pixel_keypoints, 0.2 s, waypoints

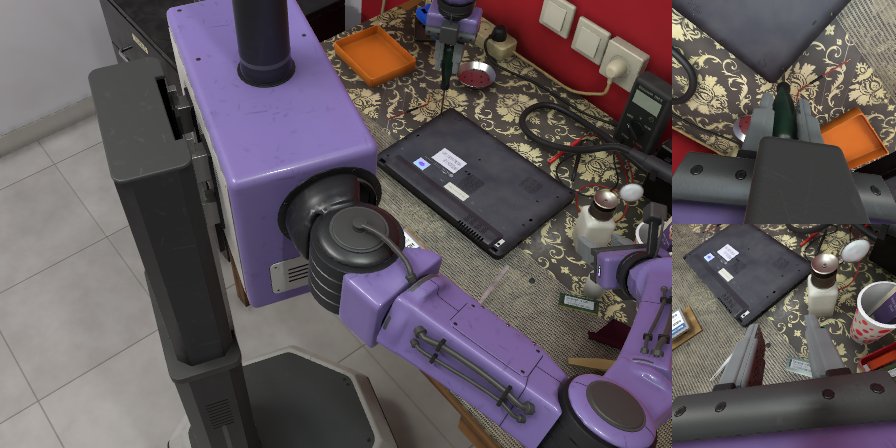R 411 34 1150, -8 -27 96, 99 -8 6, 42. L 220 -316 1455, 1 63 78, -95 -24 20, 23. Base. Camera 1096, -1 -63 -78

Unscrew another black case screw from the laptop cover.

R798569500 L615180502605253502611261501 B500500500
